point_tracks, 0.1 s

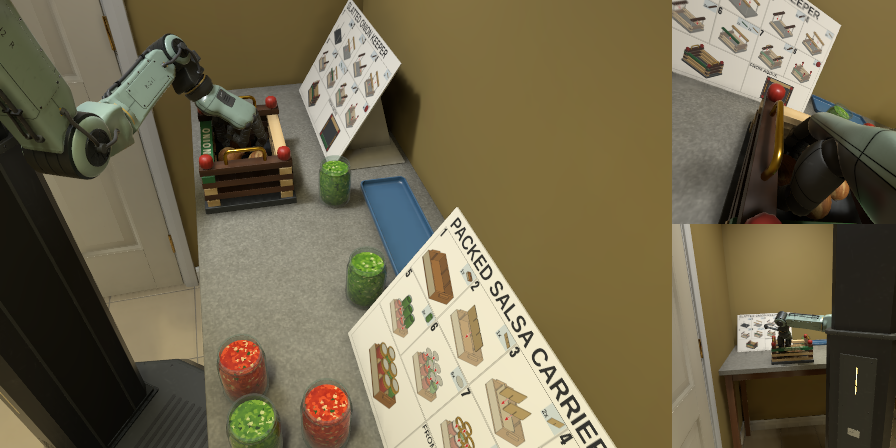R -231 -194 1173, -5 65 76, 99 13 -5, 44, tips 18 24 148, 31 86 150, 8 88 150, -14 51 68. Base. Camera 711, 2 -73 -68
0: (234.4, 101.5, 1.081)
1: (226.9, 141.3, 1.174)
2: (252.6, 144.6, 1.171)
3: (0.018, 0.024, 0.148)
4: (0.031, 0.086, 0.150)
5: (0.008, 0.088, 0.150)
6: (-0.014, 0.051, 0.068)
base: (0.000, 0.000, 0.000)

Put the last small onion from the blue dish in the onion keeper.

0: (234.3, 101.5, 1.081)
1: (227.0, 141.2, 1.174)
2: (252.4, 144.5, 1.171)
3: (0.018, 0.023, 0.148)
4: (0.031, 0.087, 0.150)
5: (0.008, 0.089, 0.150)
6: (-0.013, 0.051, 0.068)
